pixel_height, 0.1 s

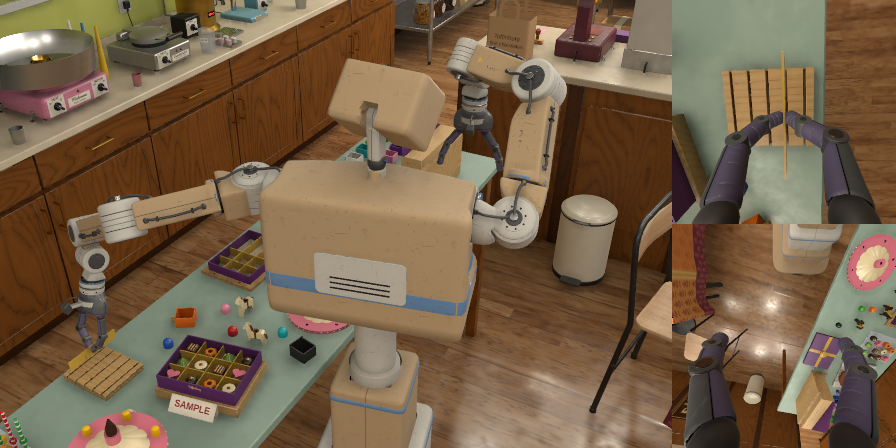R 311 856 1622, 0 100 0, -95 0 30, 126, tips 0 -74 146, 0 74 147. L -642 1222 1383, -11 95 -29, -86 5 51, 0, tips 0 8 145, 0 -6 146. Base. Camera 1298, -1 54 84, 100 3 0

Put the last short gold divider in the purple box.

R469162443500500500500 L101327109500511500500t500493497i500510495 B500500500
